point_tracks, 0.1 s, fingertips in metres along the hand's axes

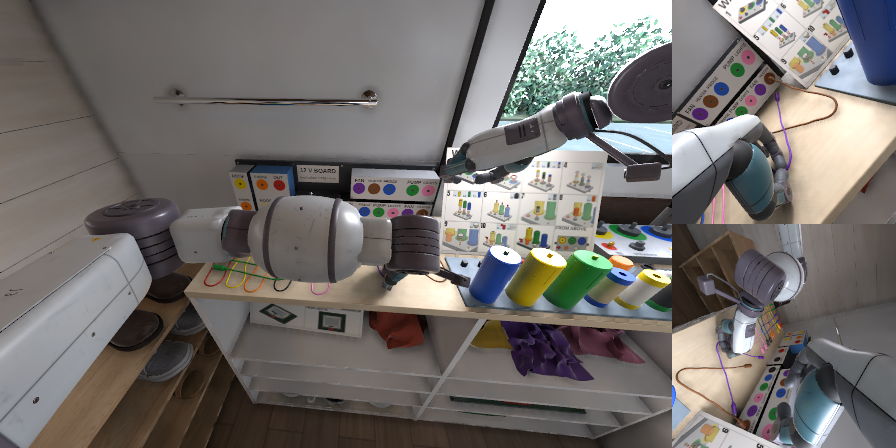R 278 -94 480, 6 25 97, -100 -4 7, 14, tips 24 34 133, 26 82 135, 9 54 93. L 131 144 581, -19 76 62, -28 57 -78, 0, tips 25 -50 134, 28 -67 135, 9 -54 83. Base. Head 0 35. Camera 455, 0 -81 -58
0: (502.0, 146.3, 0.364)
1: (473.1, 179.1, 0.479)
2: (456.8, 178.8, 0.481)
3 thumb: (0.024, 0.034, 0.133)
4 index: (0.026, 0.082, 0.135)
5 middle: (0.009, 0.054, 0.093)
10: (403.0, 246.3, 0.507)
11: (385.1, 281.4, 0.573)
12: (385.9, 275.5, 0.589)
13 thumb: (0.025, -0.050, 0.134)
14 index: (0.028, -0.067, 0.135)
15 middle: (0.009, -0.054, 0.083)
base: (0.000, 0.000, 0.000)
head: (-0.002, 0.619)

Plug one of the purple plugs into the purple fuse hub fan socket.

0: (501.8, 146.4, 0.365)
1: (473.0, 179.2, 0.480)
2: (456.7, 178.9, 0.482)
3 thumb: (0.025, 0.034, 0.133)
5 middle: (0.009, 0.055, 0.094)
10: (401.9, 248.7, 0.507)
11: (383.8, 283.6, 0.574)
12: (384.6, 277.7, 0.589)
13 thumb: (0.026, -0.061, 0.128)
14 index: (0.029, -0.058, 0.131)
15 middle: (0.009, -0.054, 0.079)
